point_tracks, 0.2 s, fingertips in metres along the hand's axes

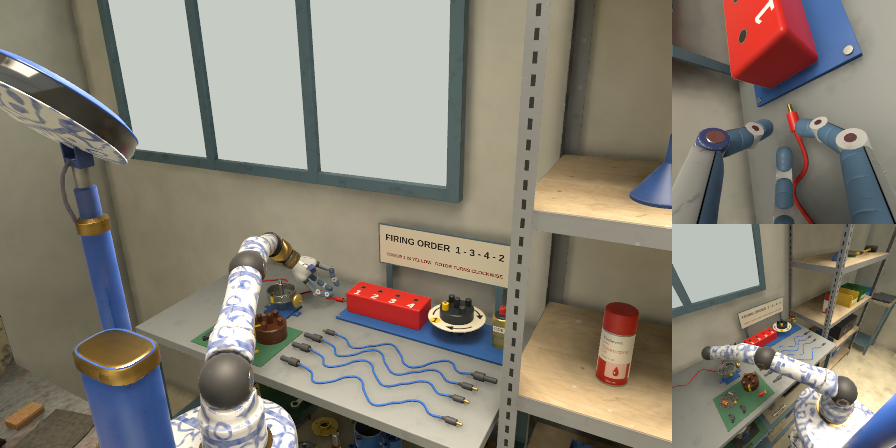R -16 209 1773, 77 59 26, -64 73 25, 27, tips 0 -21 147, 19 11 147, -19 11 147. Base. Camera 879, -5 -93 -36
0: (301.3, 266.1, 1.742)
1: (334.7, 281.8, 1.767)
2: (325.5, 291.9, 1.778)
3 thumb: (0.000, -0.021, 0.147)
4 index: (0.019, 0.011, 0.147)
5 middle: (-0.019, 0.011, 0.147)
base: (0.000, 0.000, 0.000)

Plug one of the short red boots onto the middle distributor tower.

0: (305.1, 268.8, 1.752)
1: (338.1, 285.6, 1.770)
2: (328.9, 295.2, 1.784)
5 middle: (-0.018, 0.011, 0.146)
